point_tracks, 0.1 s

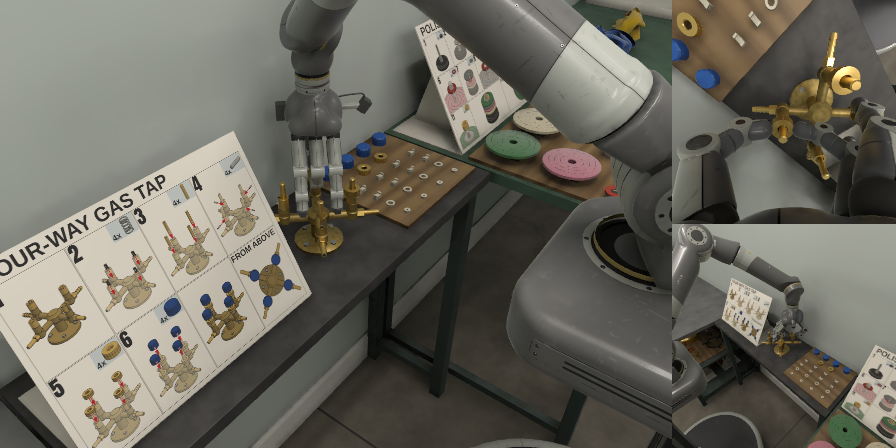R -39 -90 1137, 1 80 60, 11 59 -80, 24, tips 0 -26 157, 30 95 176, 0 21 160, -30 100 174. Base. Camera 727, 0 -79 -61
0: (312.4, 116.4, 1.065)
1: (313.2, 168.6, 1.154)
2: (315.2, 181.0, 1.119)
3: (0.000, -0.026, 0.157)
4: (0.030, 0.095, 0.176)
5: (0.000, 0.021, 0.160)
6: (-0.030, 0.100, 0.174)
base: (0.000, 0.000, 0.000)

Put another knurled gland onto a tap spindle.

0: (312.5, 116.7, 1.064)
1: (313.2, 168.6, 1.154)
2: (315.3, 181.7, 1.118)
3: (0.000, -0.028, 0.157)
5: (0.000, 0.022, 0.160)
